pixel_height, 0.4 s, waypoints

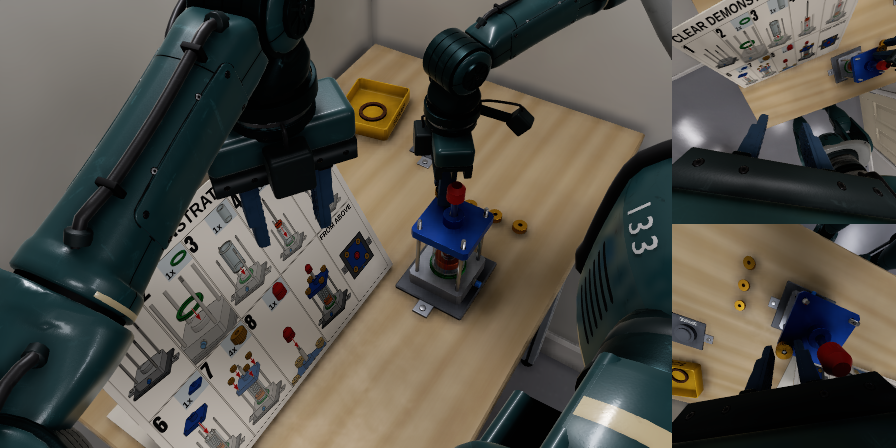R 109 646 611, -1 100 0, 0 0 -100, 28. L -65 406 353, 0 100 1, 94 0 34, 44. Base. Camera 794, -5 76 65, 100 6 0

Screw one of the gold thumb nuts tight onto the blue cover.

R443187148500606500472 L290219388 B500500500
